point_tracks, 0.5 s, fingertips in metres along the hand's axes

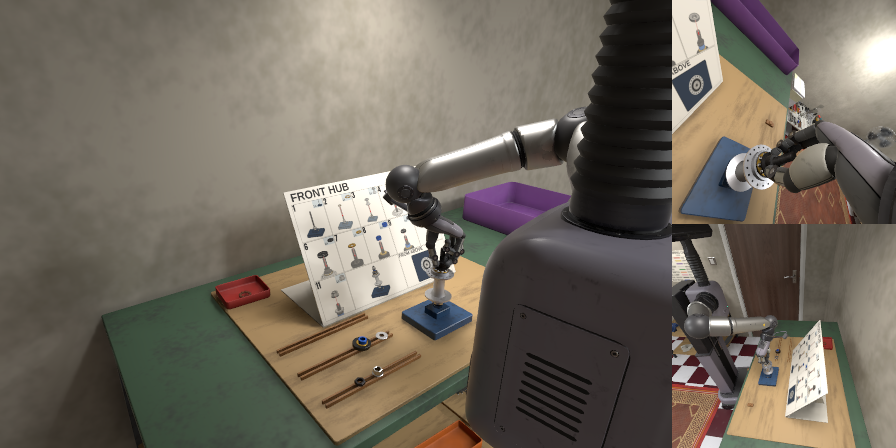R 219 77 870, 1 93 37, 97 -9 21, 10, tips 14 26 104, 20 50 106, 5 48 105, -9 36 47. Base. Camera 549, -1 -93 -37
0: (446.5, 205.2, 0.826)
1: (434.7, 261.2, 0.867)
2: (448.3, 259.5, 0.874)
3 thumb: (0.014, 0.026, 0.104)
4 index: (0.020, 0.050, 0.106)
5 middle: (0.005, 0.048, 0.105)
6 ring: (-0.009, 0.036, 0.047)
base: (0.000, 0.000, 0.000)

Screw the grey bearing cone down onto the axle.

0: (446.0, 205.0, 0.827)
1: (435.5, 263.0, 0.859)
2: (446.6, 257.3, 0.883)
3 thumb: (0.014, 0.021, 0.105)
4 index: (0.020, 0.055, 0.106)
5 middle: (0.005, 0.053, 0.105)
